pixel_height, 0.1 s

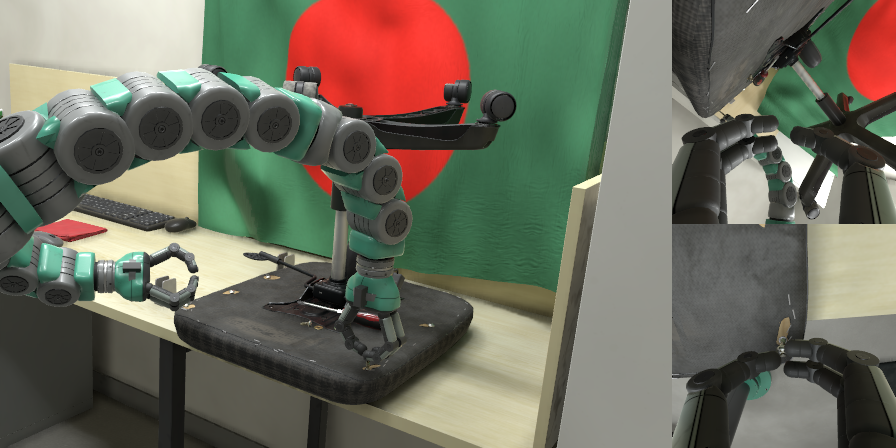R 88 503 1105, 1 100 0, 82 0 -57, 2, tips 0 -11 128, 12 9 130, -12 7 129. L -223 439 1271, 98 -1 22, -16 -70 70, 11, tips 0 15 130, 12 -13 131, -12 -14 131. Camera 591, 2 25 97, 100 -7 0

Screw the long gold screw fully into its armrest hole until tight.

R365357086500559501498t500502500i500498499m500500500 L197275152500500500499t500500500i500500500m500500500
